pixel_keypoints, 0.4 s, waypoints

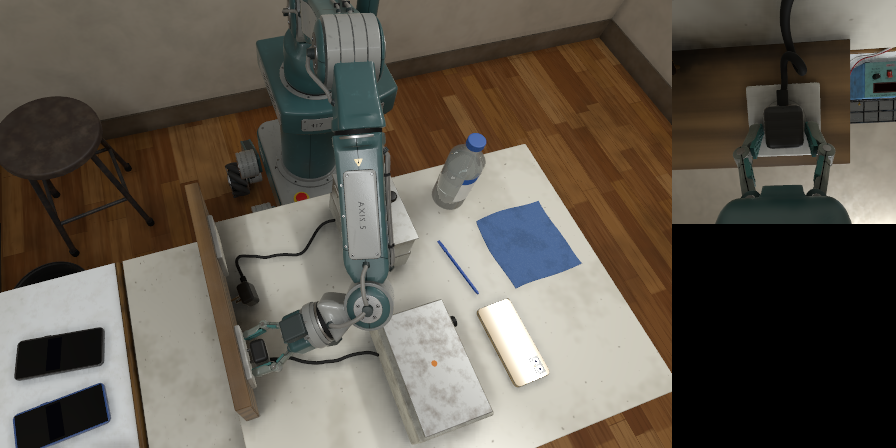R -126 199 722, -88 43 20, 32 84 -43, 46. Base. Camera 838, 7 -47 -88

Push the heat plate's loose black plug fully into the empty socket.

R494642507422659505432715509 B500501501
